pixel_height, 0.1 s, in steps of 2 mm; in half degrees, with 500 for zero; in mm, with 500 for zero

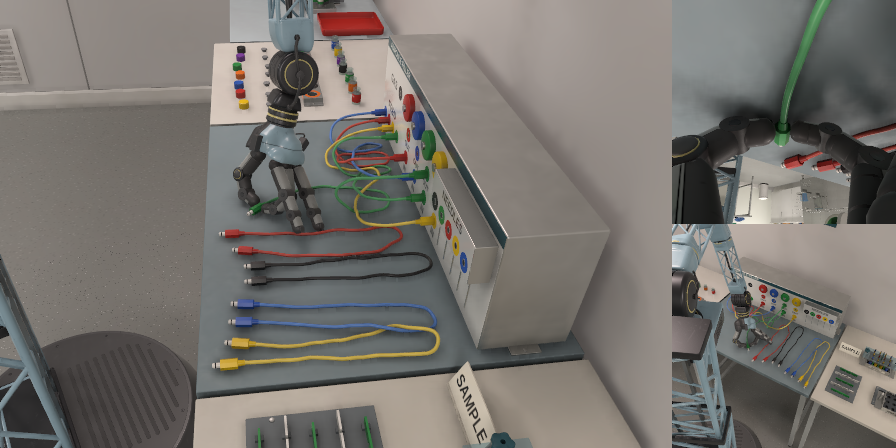R -133 710 950, -24 90 -36, 78 -5 -63, 13, tips 0 -20 157, 30 126 156, 0 16 160, -30 125 157. Camera 1566, 2 62 79, 100 -3 0

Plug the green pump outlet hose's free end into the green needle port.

R259209427500500500487t500507496i500496503m500487492r500498503
